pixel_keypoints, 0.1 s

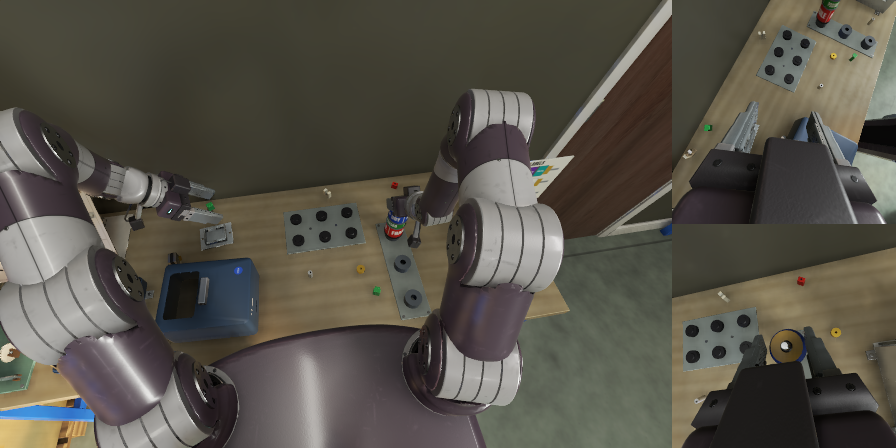R 179 -60 896, -11 -13 99, 99 -13 9, 54. L -295 -43 769, 59 18 79, 41 77 -48, 69. Base. Camera 905, 0 -53 -85

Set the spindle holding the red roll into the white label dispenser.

R579471500551469500576464501 L324452500 B500500500
